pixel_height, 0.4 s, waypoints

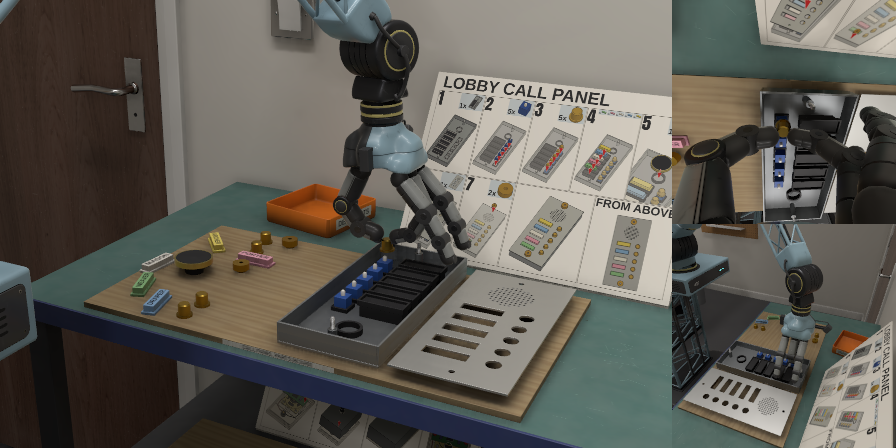R 78 491 1248, 7 100 -3, 89 -7 -45, 9, tips 0 -18 158, 30 105 171, 0 14 160, -30 105 171. Camera 557, 0 35 94, 100 -1 0

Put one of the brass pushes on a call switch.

R384243061500500500491t500503499i500500500m500496498r500500500
